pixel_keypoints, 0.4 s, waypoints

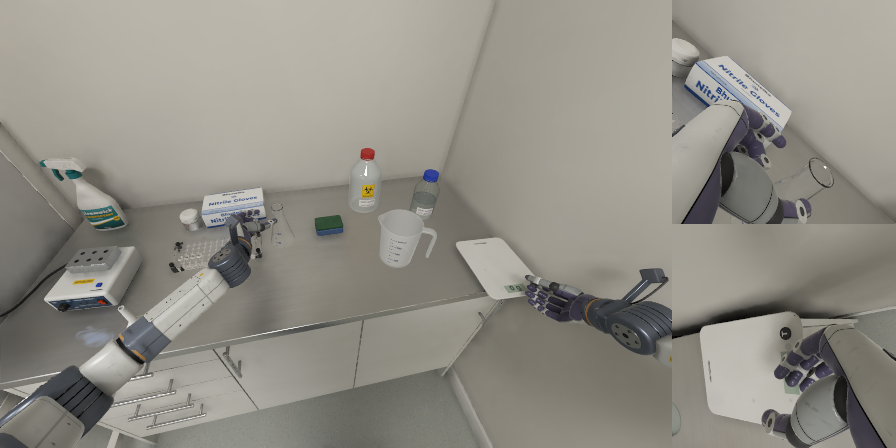R 505 149 660, -50 -33 80, 64 48 60, 32, tips 15 23 125, 21 70 126, 4 70 125, -13 70 121, -28 73 109. L -213 -22 767, 55 -34 76, 82 38 -43, 38, tips 15 -11 125, 15 -83 126, 6 -44 75, -10 -40 66, -22 -39 60. Base. Camera 638, 0 -74 -67

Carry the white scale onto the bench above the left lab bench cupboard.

R748675514702601498696620509t500500500m500500500 L393509500436494498420481503t500500500i500500500m500500500r500500500l500500500 B500500500
